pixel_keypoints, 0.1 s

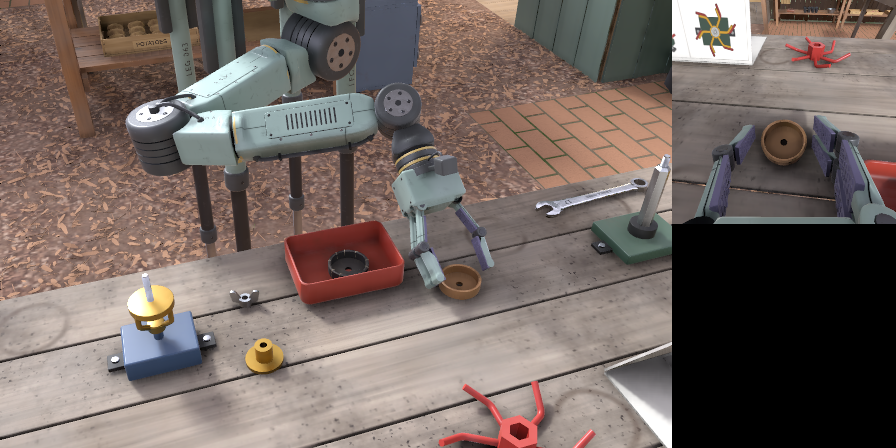R 171 59 937, 32 91 -24, -92 24 -32, 72. Camera 648, 0 -79 -61

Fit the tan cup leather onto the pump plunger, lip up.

R591448502649551502592577502
